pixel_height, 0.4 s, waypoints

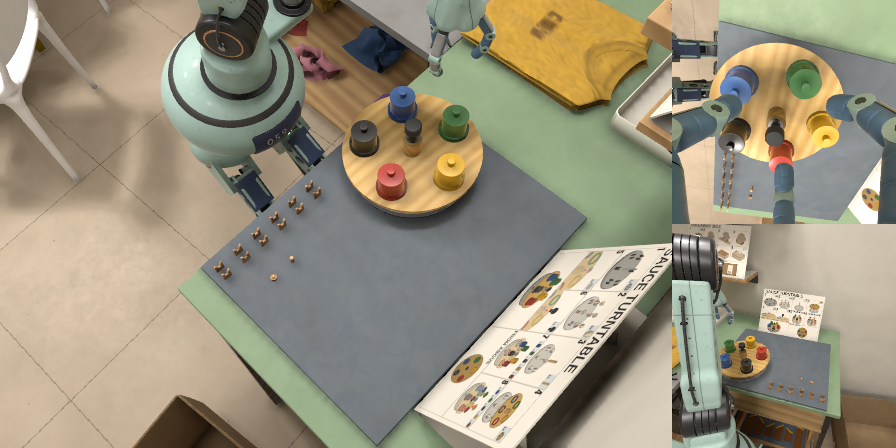R 142 900 783, 0 100 0, 46 0 -89, 73, tips 0 -45 147, 39 23 147, -38 22 147. Base. Camera 1171, -6 89 45, 100 7 0

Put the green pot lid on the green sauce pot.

done
